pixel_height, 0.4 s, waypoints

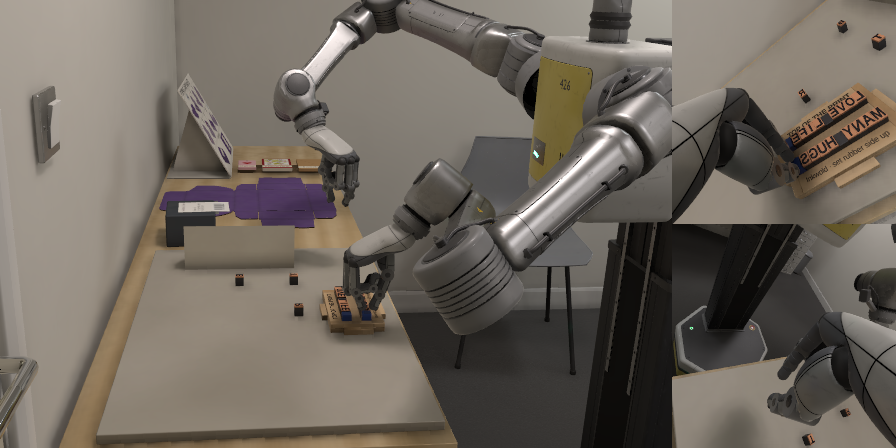R 17 419 1486, 0 100 0, 78 0 -62, 9, tips 16 33 134, 17 69 136, 7 48 80, -11 44 71. L 67 514 1176, 0 100 0, 99 0 11, 0, tips 17 -39 134, 18 -59 136, 7 -47 80, -11 -44 71. Base. Camera 577, 1 31 95, 100 -3 0

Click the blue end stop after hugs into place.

R337196158t500500500i499499500m500500500r500500500 L366303058500500500501t501495500i500505499m500500500r500500500 B500500500
